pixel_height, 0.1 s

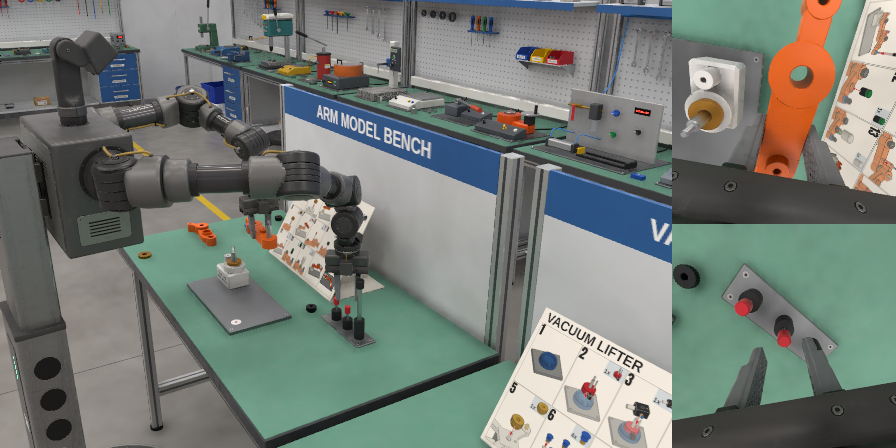R 26 803 1568, 0 100 0, 100 0 -10, 38. L -235 758 1897, 0 100 0, 89 -1 45, 38. Base. Camera 907, 0 36 93, 100 0 0

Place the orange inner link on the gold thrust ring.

R346294104 L254231170499497500462 B500500500
